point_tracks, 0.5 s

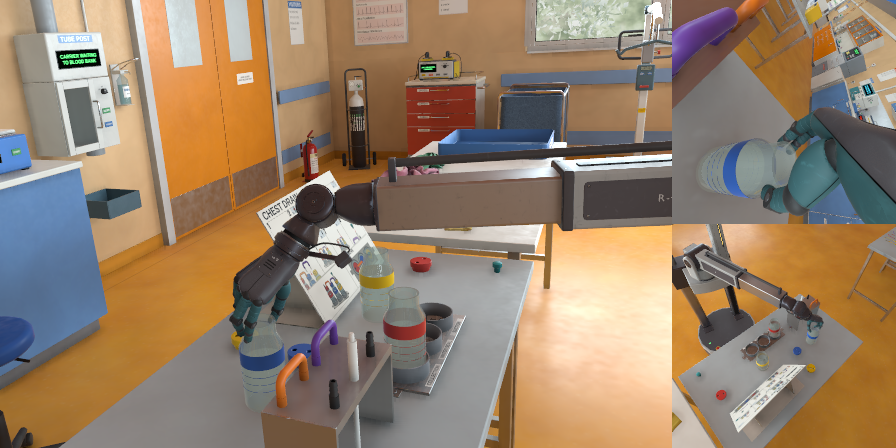R -134 175 1016, -23 84 50, -62 27 -74, 51, tips 15 12 122, 24 79 123, 6 78 123, -9 31 78, -18 32 70. Base. Camera 1374, -6 -95 -30
0: (269.6, 269.1, 0.957)
1: (271.6, 316.6, 1.043)
2: (242.2, 332.9, 0.990)
3: (0.015, 0.012, 0.122)
4: (0.024, 0.079, 0.123)
5: (0.006, 0.078, 0.123)
6: (-0.009, 0.031, 0.078)
7: (-0.018, 0.032, 0.070)
base: (0.000, 0.000, 0.000)

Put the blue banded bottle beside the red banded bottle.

0: (276.2, 250.9, 0.956)
1: (274.4, 301.4, 1.036)
2: (251.5, 313.2, 0.996)
3: (0.016, 0.039, 0.116)
4: (0.023, 0.064, 0.121)
5: (0.006, 0.064, 0.119)
6: (-0.009, 0.029, 0.071)
7: (-0.016, 0.030, 0.061)
